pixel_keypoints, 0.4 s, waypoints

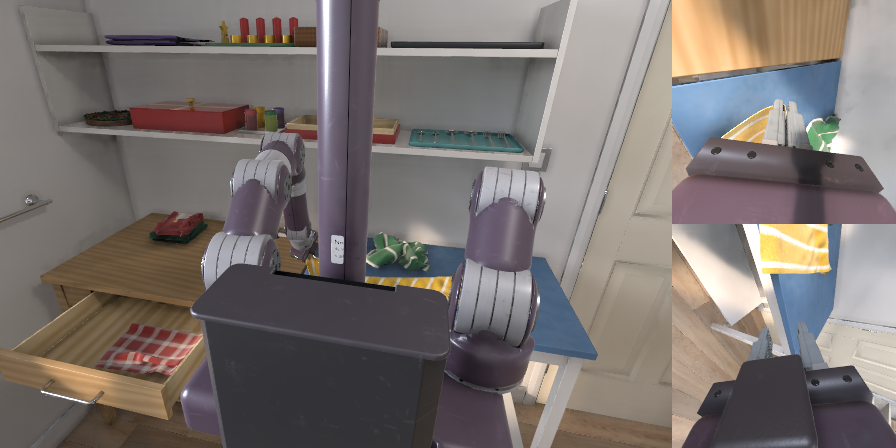R 334 289 927, 31 19 93, 16 -98 15, 38. L -95 101 1233, 4 40 91, 42 -84 35, 7. Base. Camera 1537, 1 -91 -42

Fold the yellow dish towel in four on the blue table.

R632678500 L466525500473537502468551499 B500500500
